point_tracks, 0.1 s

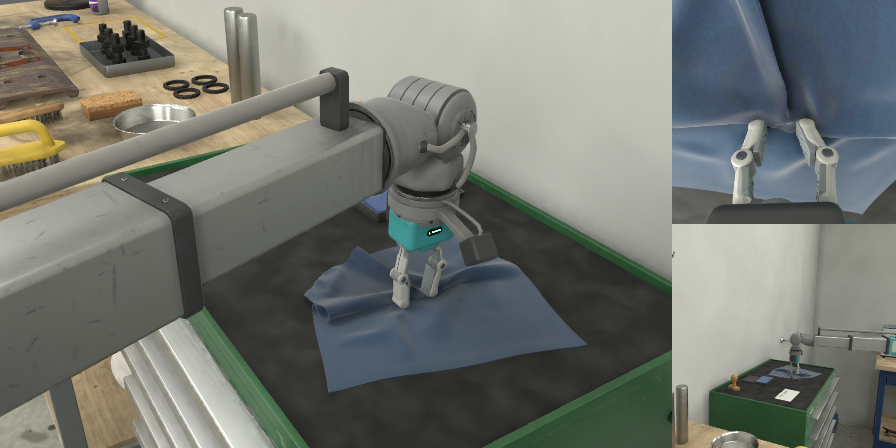R 86 71 763, 0 87 49, 86 -25 45, 28. Camera 448, -1 -87 -49
0: (423.0, 188.7, 0.704)
1: (397.6, 295.9, 0.752)
2: (433.5, 282.9, 0.774)

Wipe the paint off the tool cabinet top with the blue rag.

0: (423.5, 189.1, 0.706)
1: (398.8, 295.9, 0.754)
2: (433.3, 283.4, 0.775)
